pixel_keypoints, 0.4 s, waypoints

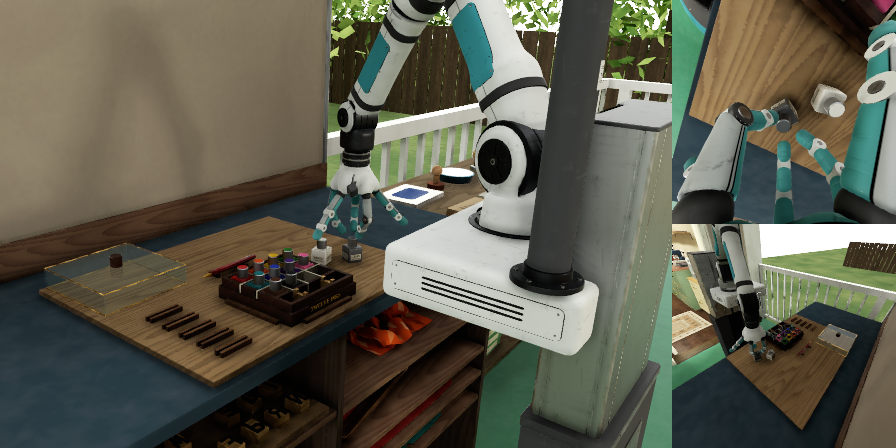R 38 12 1453, -4 95 32, -51 -29 81, 32, tips 0 -24 146, 112 -36 129, 14 19 147, -14 19 146, -112 -36 130. Base. Camera 560, 4 -95 -32

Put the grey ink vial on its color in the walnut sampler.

R517442505522525503509514507t500500500i500500500m500501500r500500500l500500500 B500500500
